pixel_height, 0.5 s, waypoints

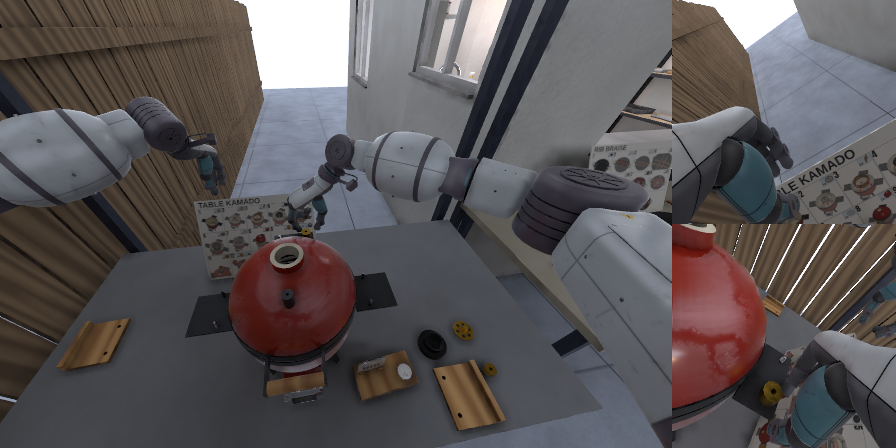R -88 468 522, -1 100 0, -99 -1 -16, 20, tips 22 30 153, 22 86 155, 9 54 93. L -387 382 623, 0 100 0, 18 0 -98, 34, tips 22 -31 153, 34 -85 154, 9 -85 154. Base. Head 12 41. Camera 732, 0 66 75, 100 0 0

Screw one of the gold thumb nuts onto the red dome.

R299234266501500500500t500500500i499500500m499501500 L214184352500500500499t500500500i500500500m500500500 B500500500 E499500
